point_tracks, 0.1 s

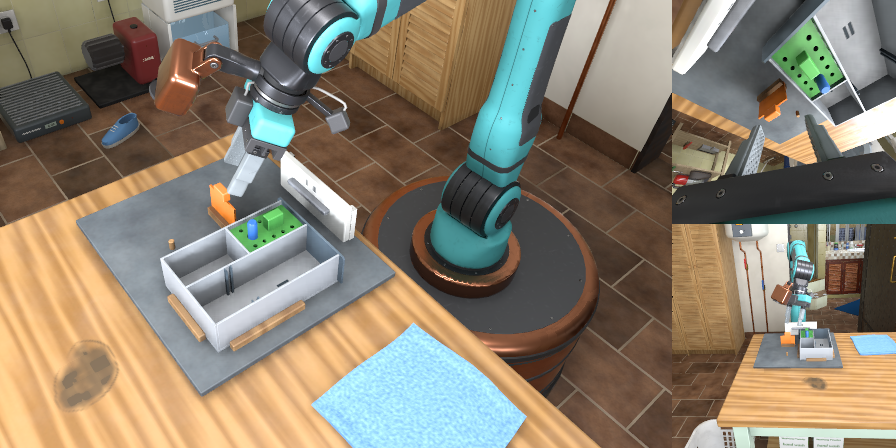R -132 -70 816, -47 67 57, 18 71 -68, 53. Camera 659, 6 -71 -70
0: (272.4, 98.2, 0.748)
1: (233.0, 152.6, 0.841)
2: (237.0, 188.1, 0.792)

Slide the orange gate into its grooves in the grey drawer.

0: (259.4, 90.4, 0.772)
1: (216.1, 152.6, 0.851)
2: (236.2, 184.3, 0.807)
